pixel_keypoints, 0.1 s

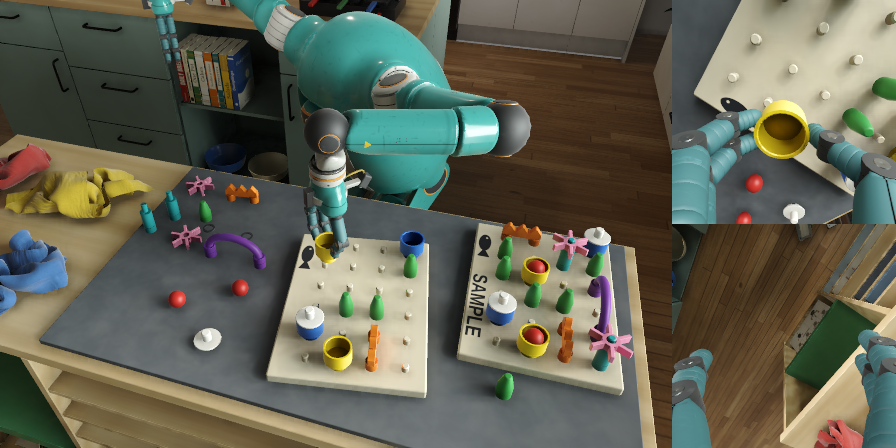R -437 -472 1492, 2 77 64, 28 61 -74, 126, tips 0 -75 146, 12 74 147, -12 74 147. L -14 32 1028, 0 75 67, 44 60 -67, 37, tips 0 27 144, 12 -27 146, -12 -27 146. Base. Camera 1661, -2 -76 -65

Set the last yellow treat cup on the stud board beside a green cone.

R325164500 L509466480514554486503532477t500471488i500524492m500523492
